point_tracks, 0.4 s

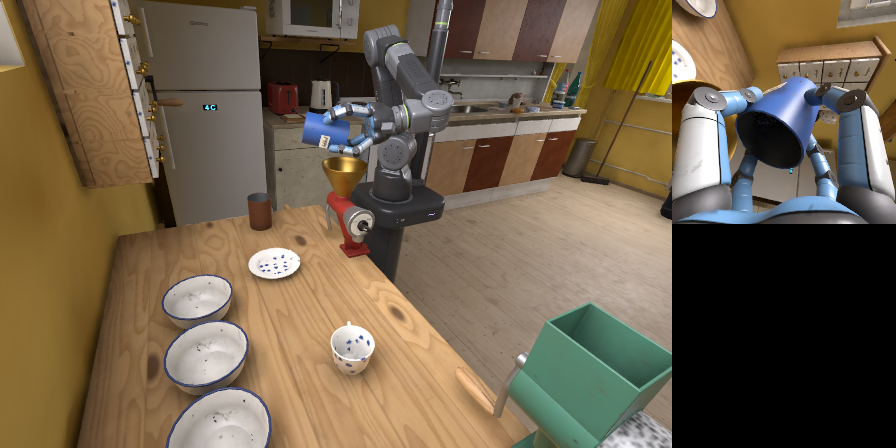R -12 -216 762, -98 20 -1, -19 -92 35, 69, tips 0 -43 146, 41 0 146, 0 41 146, -41 1 146. Camera 532, 5 -87 -49
0: (379.9, 121.4, 0.764)
1: (333.6, 147.0, 0.747)
2: (326.7, 116.1, 0.778)
3: (0.000, -0.043, 0.146)
4: (0.041, 0.000, 0.146)
5: (0.000, 0.041, 0.146)
6: (-0.041, 0.001, 0.146)

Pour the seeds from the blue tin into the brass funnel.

0: (382.3, 126.1, 0.769)
1: (334.1, 144.0, 0.749)
2: (330.3, 117.8, 0.774)
3: (0.000, -0.027, 0.142)
4: (0.017, 0.000, 0.139)
5: (0.000, 0.017, 0.139)
6: (-0.017, 0.000, 0.139)
